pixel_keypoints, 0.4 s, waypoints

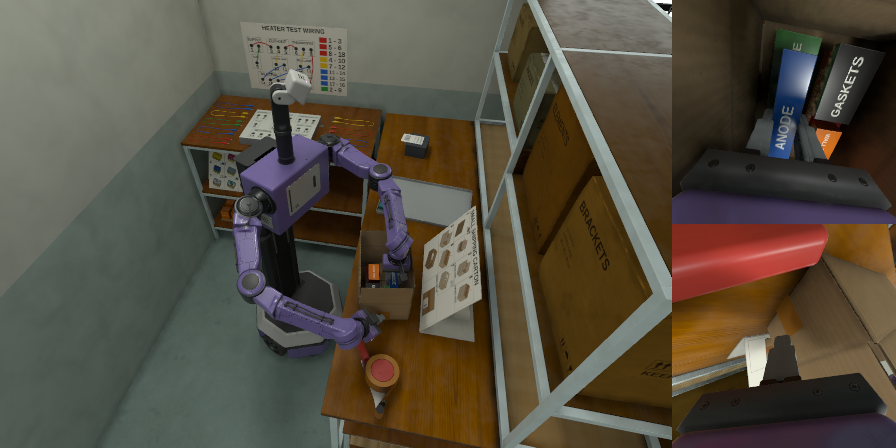R 152 330 1338, 58 -1 82, -55 -75 38, 0. L 215 207 1447, 1 69 72, -100 -3 5, 32. Base. Camera 1276, -1 -69 -72

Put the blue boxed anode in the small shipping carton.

R525652500 L558555510550584509561585509
